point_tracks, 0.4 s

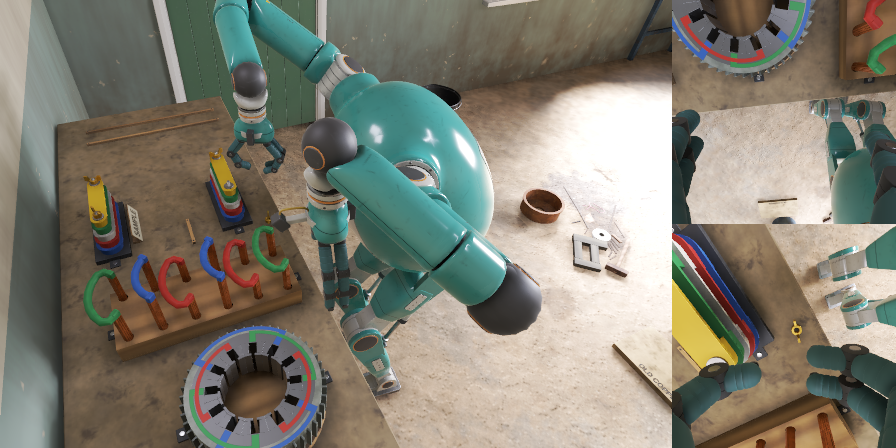R -191 -133 1115, -4 71 70, 100 8 -2, 32, tips 0 -25 129, 12 24 131, -12 24 131. L -16 67 753, -3 71 70, -25 -68 69, 126, tips 0 75 145, 12 -74 147, -12 -74 147. Base. Camera 846, 3 -71 -70
0: (252.7, 126.2, 1.031)
1: (246.3, 167.7, 1.115)
2: (267.3, 169.3, 1.114)
3: (0.000, -0.025, 0.129)
4: (0.012, 0.024, 0.131)
5: (-0.012, 0.024, 0.131)
10: (326.5, 210.1, 0.669)
11: (315.5, 232.6, 0.803)
12: (336.0, 299.1, 0.702)
13: (0.000, 0.075, 0.145)
14: (0.012, -0.074, 0.147)
15: (-0.012, -0.074, 0.147)
base: (0.000, 0.000, 0.000)

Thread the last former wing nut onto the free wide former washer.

0: (261.8, 151.3, 1.060)
1: (255.9, 194.3, 1.133)
2: (274.5, 187.6, 1.154)
3: (0.000, -0.025, 0.130)
5: (-0.012, 0.023, 0.131)
10: (326.4, 210.2, 0.669)
11: (315.4, 232.7, 0.803)
12: (336.0, 299.2, 0.702)
